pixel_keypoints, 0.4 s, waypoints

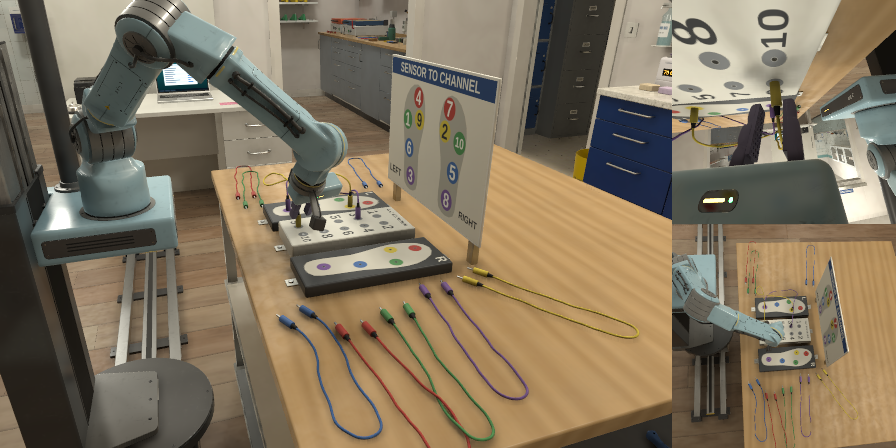R -82 -25 1049, -28 59 76, -84 23 -49, 23. Base. Camera 480, 0 -91 -41

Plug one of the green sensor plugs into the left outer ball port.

R470365475466426477447431476 B500500500
